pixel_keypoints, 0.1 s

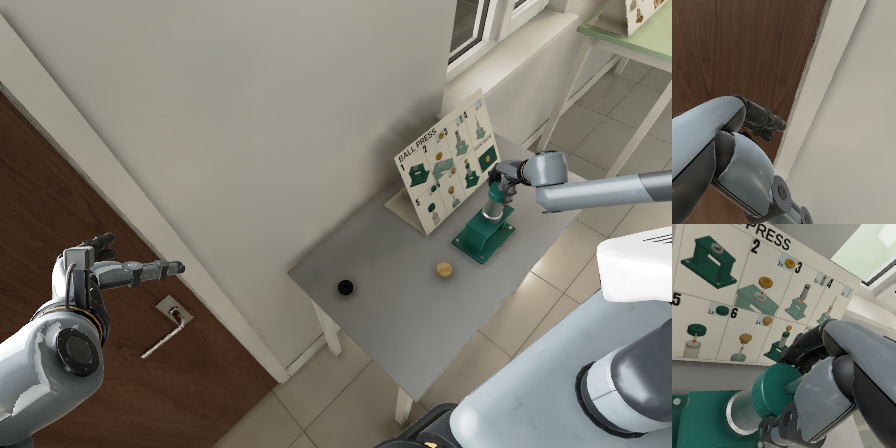R 452 -89 1074, 10 58 81, -16 -79 59, 52, tips 17 13 124, 27 81 125, 6 81 125, -13 41 65. L -262 45 517, 36 -20 91, 93 20 -32, 96, tips 17 13 122, 29 -106 123, 6 -107 125, -18 -107 121. Camera 1102, -10 -57 -82

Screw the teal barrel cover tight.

R673404501661462507662439495t501519497i499489499m500490498r500500497 L209597500t500500500i500500500m500500500
